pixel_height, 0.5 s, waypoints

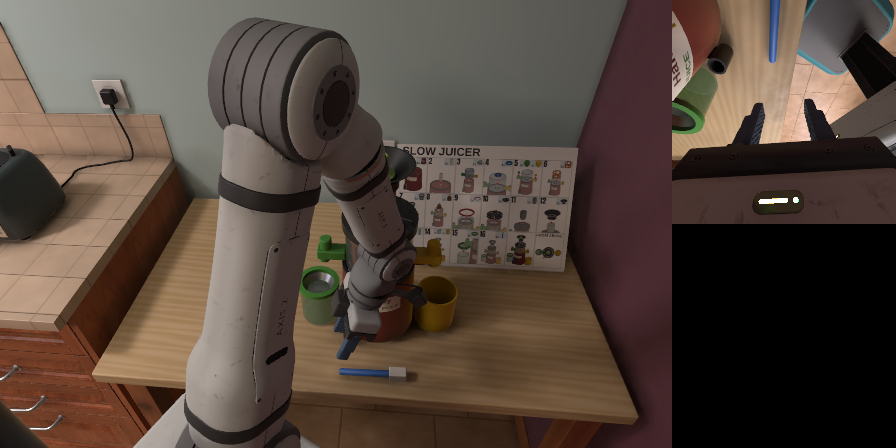R -15 678 482, -34 94 -3, 9 0 -100, 48. Base. Camera 816, -2 64 77, 100 4 0

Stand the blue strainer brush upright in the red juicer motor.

R398351104500519568500
